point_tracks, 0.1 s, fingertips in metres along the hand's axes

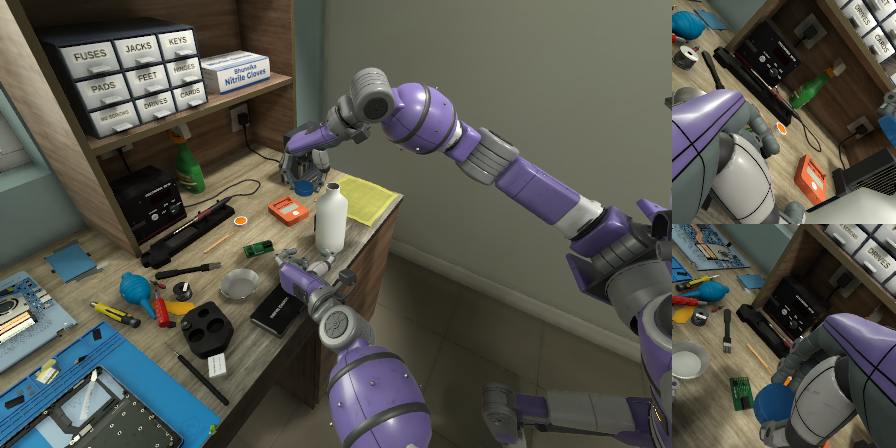R -68 -84 655, -12 76 64, -98 -21 6, 33, tips 15 20 124, 24 68 126, 6 68 125, -10 43 56. L -58 54 659, 15 -49 86, 99 5 -14, 32, tips 16 -13 112, 16 -76 109, 6 -43 75, -10 -40 67. Camera 1337, 6 -76 -65
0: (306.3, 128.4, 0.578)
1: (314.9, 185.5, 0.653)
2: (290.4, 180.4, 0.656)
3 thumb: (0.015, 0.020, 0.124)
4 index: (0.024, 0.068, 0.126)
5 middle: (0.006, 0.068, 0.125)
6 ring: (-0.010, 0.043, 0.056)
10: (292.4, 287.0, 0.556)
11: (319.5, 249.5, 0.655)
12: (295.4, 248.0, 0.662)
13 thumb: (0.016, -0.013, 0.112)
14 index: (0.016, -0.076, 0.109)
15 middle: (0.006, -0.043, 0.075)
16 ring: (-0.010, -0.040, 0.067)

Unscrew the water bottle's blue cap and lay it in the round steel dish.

0: (288.8, 148.0, 0.574)
1: (292.7, 202.4, 0.650)
2: (275.6, 197.5, 0.652)
3 thumb: (0.016, 0.030, 0.123)
4 index: (0.023, 0.062, 0.125)
5 middle: (0.006, 0.065, 0.124)
6 ring: (-0.010, 0.042, 0.056)
10: (287.1, 294.5, 0.524)
11: (308.8, 259.0, 0.633)
12: (289.7, 260.0, 0.636)
13 thumb: (0.017, -0.024, 0.106)
14 index: (0.017, -0.068, 0.108)
15 middle: (0.006, -0.044, 0.075)
